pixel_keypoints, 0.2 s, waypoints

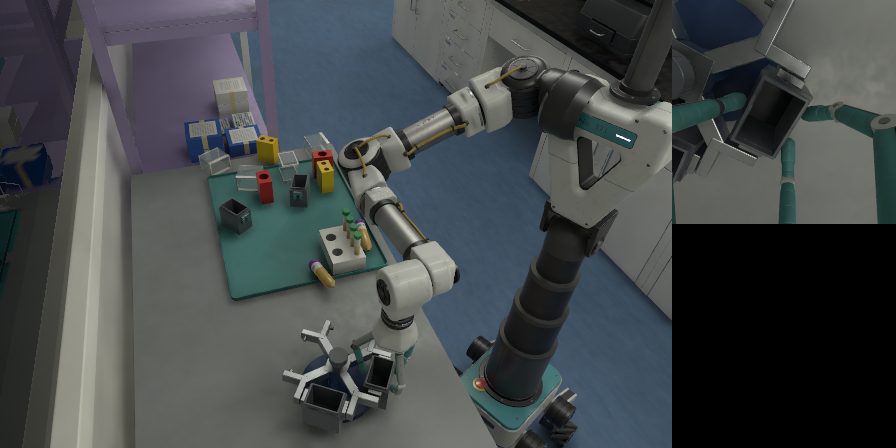R 108 321 1078, -1 74 68, 95 22 -22, 53, tips 0 -49 199, 21 15 198, -17 15 198. Base. Camera 1054, 1 -75 -66

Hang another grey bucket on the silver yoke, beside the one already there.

R555677500532718501568735500t500498500i503501500m497500500 B500500500
